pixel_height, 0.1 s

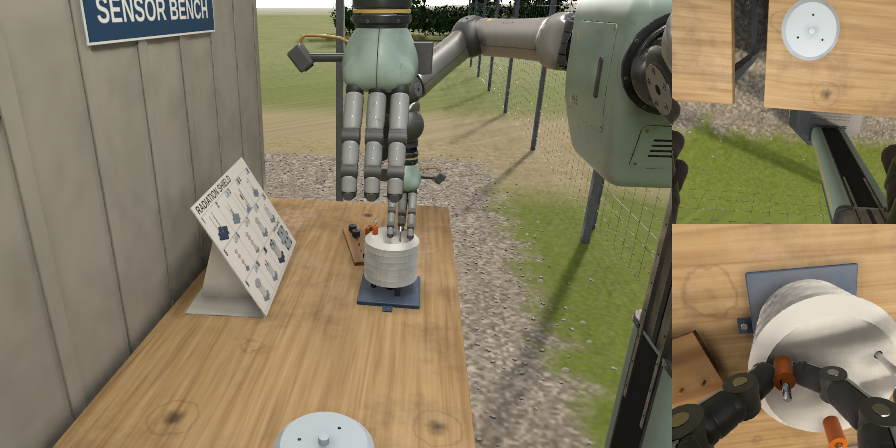R 159 483 1205, -1 100 -5, -16 -5 -99, 8, tips 0 -14 144, 23 79 145, 0 12 146, -23 82 144. L 46 164 580, 0 100 0, 15 0 99, 126, tips 0 76 145, 23 -74 147, 0 -74 147, -23 -74 147. Base. Camera 660, 0 38 93, 100 0 0

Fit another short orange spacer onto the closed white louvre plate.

R401221176500500500502t500499500i500501499m500501500r500500500 L377164496500500500500 B500500500
